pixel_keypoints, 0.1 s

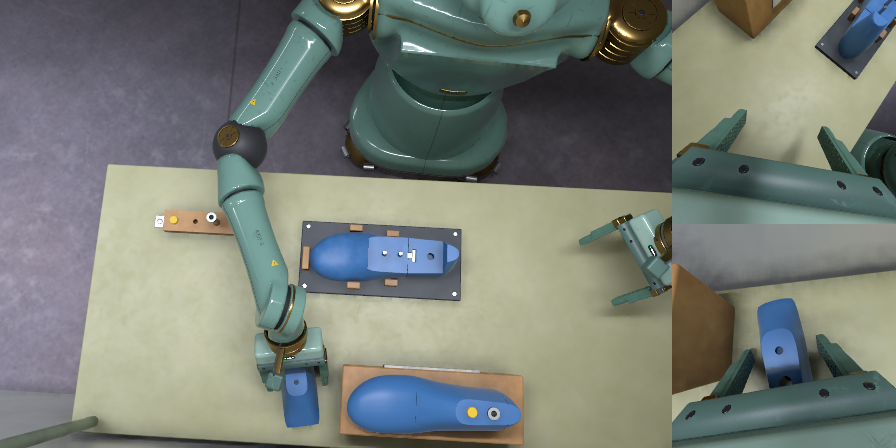R -69 278 1063, 8 72 69, -99 11 0, 87. L 447 75 997, -44 38 81, -40 -89 20, 100. Base. Camera 1114, -1 -21 -98

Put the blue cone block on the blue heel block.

R451672500479728500442734500 L829528500 B500500500
